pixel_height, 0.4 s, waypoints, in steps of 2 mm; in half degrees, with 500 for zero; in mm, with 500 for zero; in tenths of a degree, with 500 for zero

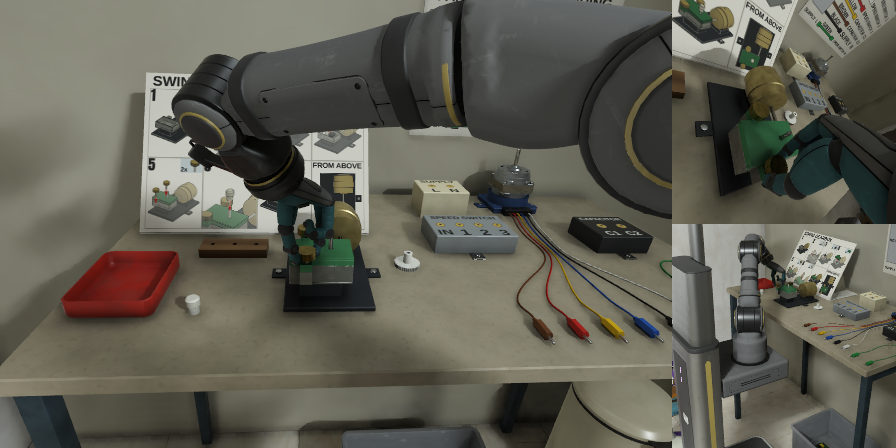R -27 240 428, 0 100 0, 75 0 66, 10, tips 13 22 105, 13 54 105, 6 37 58. Base. Camera 1179, 2 42 91, 100 -4 0

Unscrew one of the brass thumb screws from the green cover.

R306249470500388500490t501516495i502485495m500500498 B500500500
